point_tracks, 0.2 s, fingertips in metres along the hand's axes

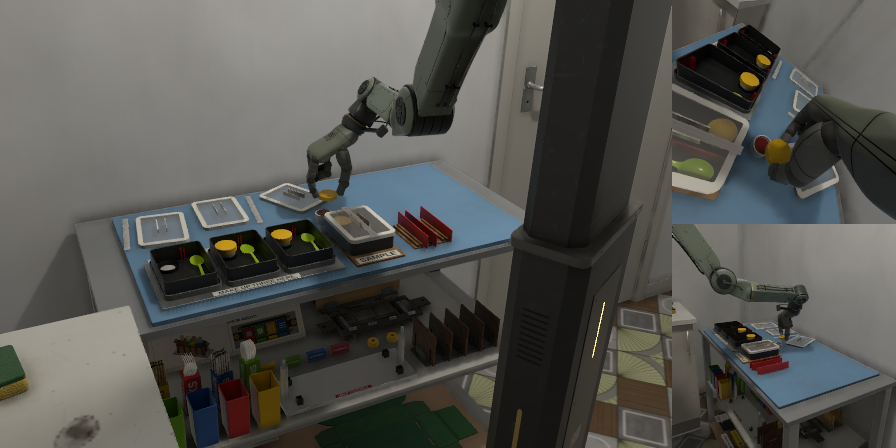R -21 -85 1712, -1 89 45, -97 11 -24, 27, tips 20 24 149, 20 87 150, 8 53 79, -13 50 70. Base. Camera 1599, 1 -89 -45
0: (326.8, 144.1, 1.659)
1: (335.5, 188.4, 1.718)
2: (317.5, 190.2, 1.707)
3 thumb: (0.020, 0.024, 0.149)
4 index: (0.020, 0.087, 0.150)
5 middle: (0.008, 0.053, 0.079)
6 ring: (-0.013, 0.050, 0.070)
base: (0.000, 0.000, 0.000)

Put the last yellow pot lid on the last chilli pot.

0: (324.2, 150.9, 1.650)
1: (330.2, 195.5, 1.707)
2: (317.9, 196.8, 1.700)
3 thumb: (0.020, 0.032, 0.148)
4 index: (0.020, 0.081, 0.149)
6 ring: (-0.013, 0.050, 0.069)
